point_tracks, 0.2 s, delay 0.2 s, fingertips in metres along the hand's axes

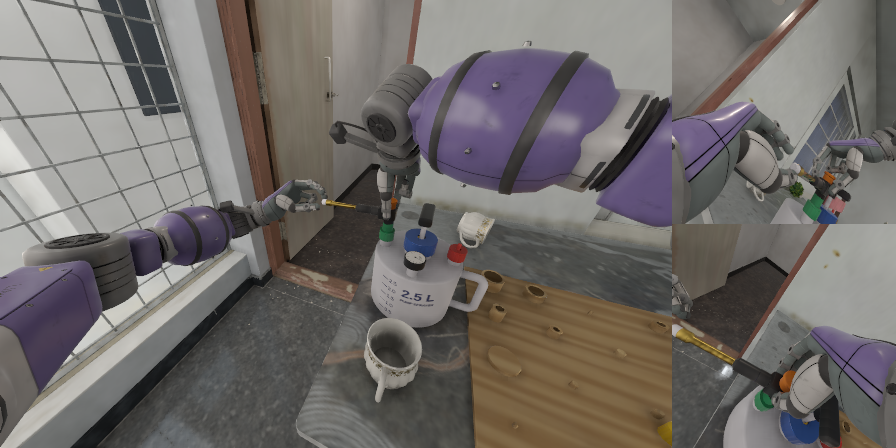R 107 -29 467, 0 85 53, 44 -48 76, 18, tips 14 31 123, 24 63 125, 7 64 124, -10 43 55. L -42 -56 533, 90 21 -39, -37 83 -41, 20, tips 15 -29 124, 24 -64 125, 6 -65 125, -10 -40 65. Base. Head 25 32. Camera 442, 0 -85 -53
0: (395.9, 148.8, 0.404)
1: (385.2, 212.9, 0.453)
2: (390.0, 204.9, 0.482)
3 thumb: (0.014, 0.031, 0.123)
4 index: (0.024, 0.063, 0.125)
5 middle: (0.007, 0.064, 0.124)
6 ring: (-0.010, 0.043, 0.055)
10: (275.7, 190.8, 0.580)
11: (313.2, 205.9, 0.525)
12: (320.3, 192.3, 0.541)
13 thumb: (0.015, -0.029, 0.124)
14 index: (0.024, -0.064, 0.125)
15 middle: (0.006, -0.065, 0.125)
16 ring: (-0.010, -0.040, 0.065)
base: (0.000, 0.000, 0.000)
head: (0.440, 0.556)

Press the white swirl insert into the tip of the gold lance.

0: (396.0, 148.8, 0.404)
1: (386.3, 211.3, 0.458)
2: (389.2, 206.5, 0.476)
3 thumb: (0.018, 0.063, 0.109)
4 index: (0.021, 0.048, 0.119)
5 middle: (0.006, 0.049, 0.117)
10: (277.2, 191.3, 0.575)
11: (315.0, 206.9, 0.520)
12: (322.4, 192.5, 0.537)
14 index: (0.024, -0.065, 0.125)
head: (0.438, 0.557)
